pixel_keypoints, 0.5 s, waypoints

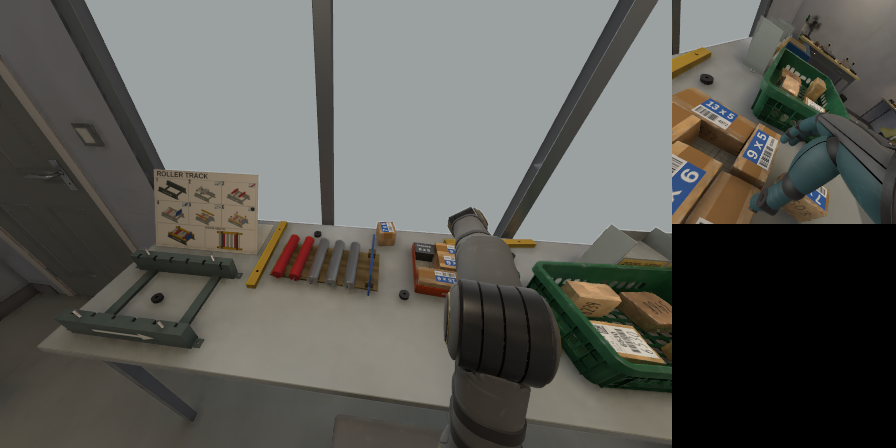R 415 135 618, 11 67 74, 94 17 -29, 72, tips 12 -4 104, 17 76 105, 3 85 105. Base. Camera 1443, 0 -80 -60

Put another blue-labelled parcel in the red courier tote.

R690568424648608406685624407t500506501i500498500m500490500 B500500500
